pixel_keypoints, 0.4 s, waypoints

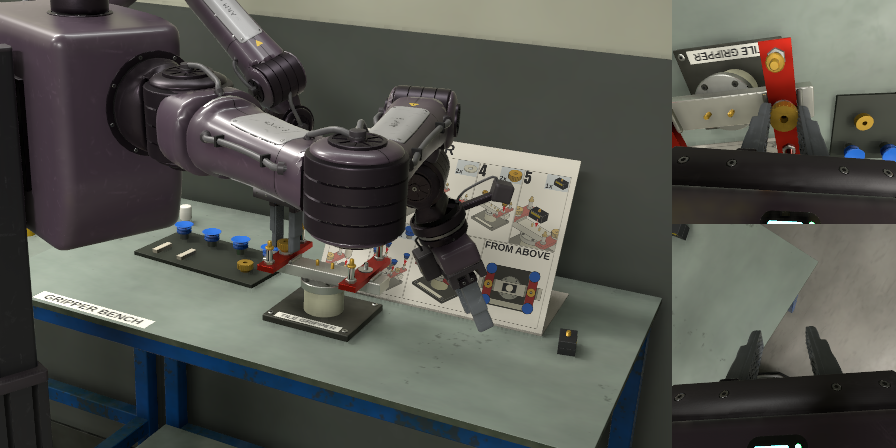R 182 113 1244, 39 84 39, 18 34 -92, 44. L -85 30 1626, -3 94 35, -78 -24 57, 26. Base. Camera 714, 3 -94 -35

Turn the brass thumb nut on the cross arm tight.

R607514500 L450424500436518502462531498
